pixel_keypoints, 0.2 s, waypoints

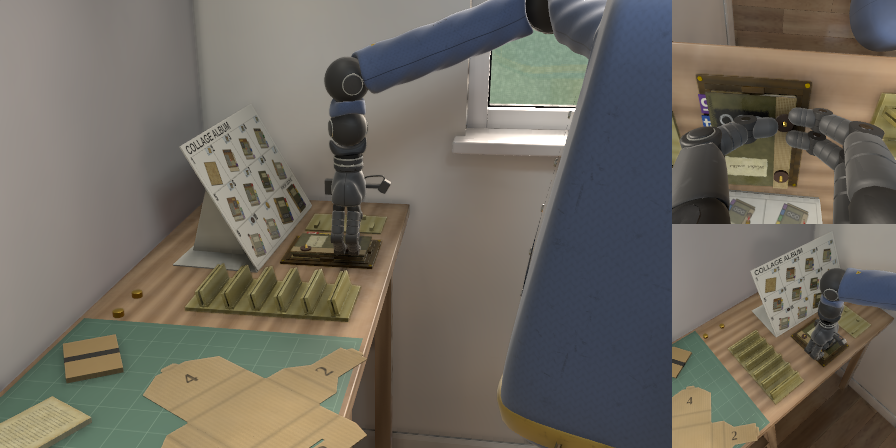R 30 53 1649, 2 93 36, -18 35 -92, 10, tips 0 -19 159, 15 15 161, -15 13 160. Base. Camera 654, -2 -94 -35

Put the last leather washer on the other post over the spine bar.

R512459501514536498512541504t500505497i500498500m500495497 B500500500
